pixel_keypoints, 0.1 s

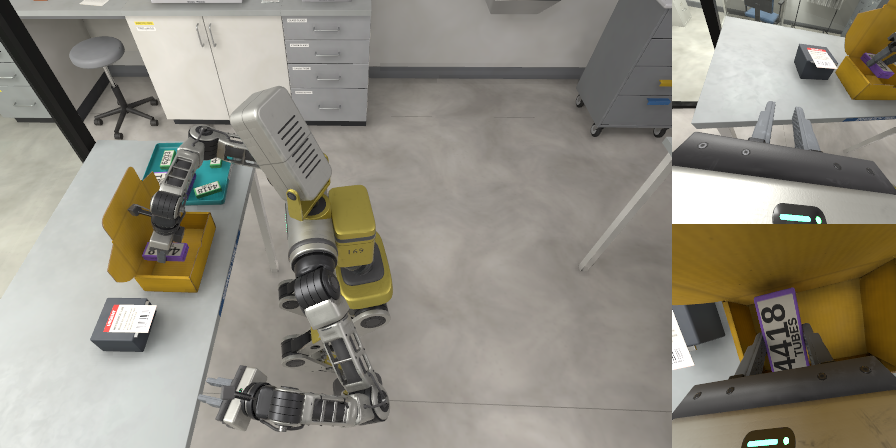R -481 74 1170, -32 57 75, 5 -78 62, 49. L -271 356 889, -86 6 51, 30 -75 59, 26. Base. Camera 1049, -2 -62 -78

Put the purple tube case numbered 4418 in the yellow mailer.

R335515530332563530337537525 L415759500 B500500500
